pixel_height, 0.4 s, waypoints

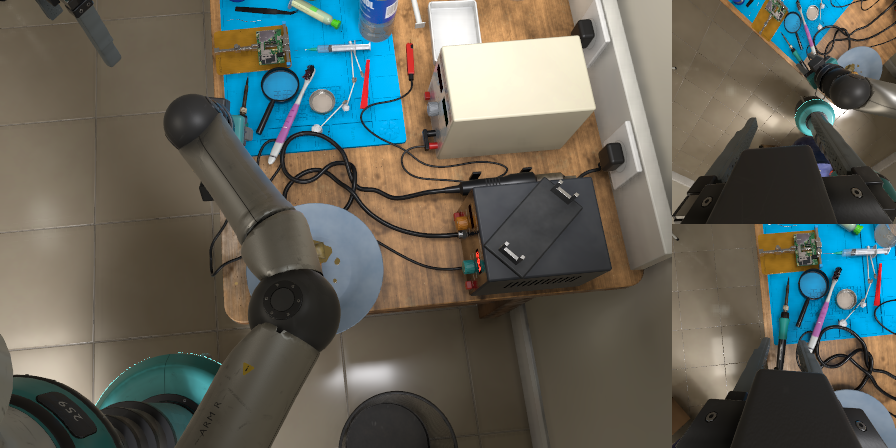R -153 894 404, 3 93 37, 100 0 -8, 40. L -271 600 391, 0 100 0, 77 0 -64, 80. Camera 984, 1 96 28, 100 -1 0

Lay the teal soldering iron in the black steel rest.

R235154018 L079030384
